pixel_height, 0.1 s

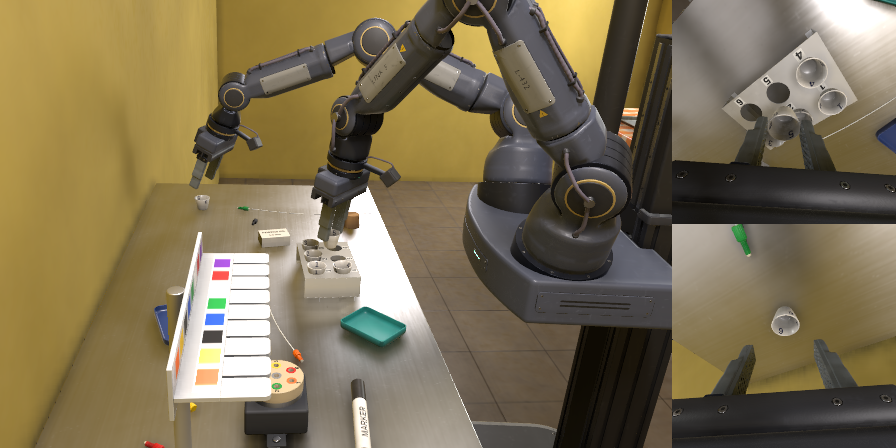R -279 488 1392, -35 93 11, -31 0 -95, 62. L 16 466 1077, -15 98 10, -57 0 -82, 34. Base. Camera 564, 2 39 92, 100 -5 0

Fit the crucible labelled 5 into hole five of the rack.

R202177075 L337237083500502500466 B500500500
